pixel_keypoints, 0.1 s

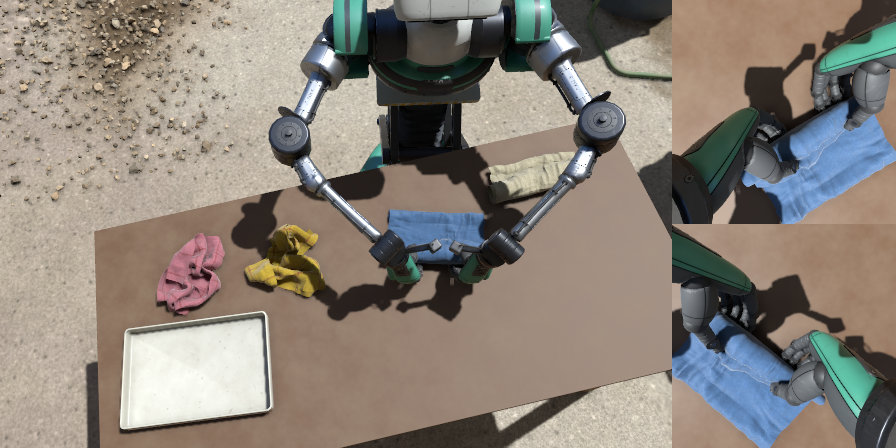R 204 84 1404, 29 -33 90, 22 94 27, 30, tips 16 23 125, 20 70 126, 4 66 126, -12 57 121, -28 59 109. L 305 83 1395, -18 -33 93, 12 -94 -31, 35, tips 16 -20 125, 20 -71 126, 4 -68 125, -13 -65 122, -28 -64 109. Base. Camera 2154, -7 -42 -91

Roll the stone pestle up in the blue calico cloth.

R570575498577538500580556497t502525493i501484496m500493497r500505501l500504501 L637575498619536501616558497t501475493i500513497m500505498r501501500l500497501
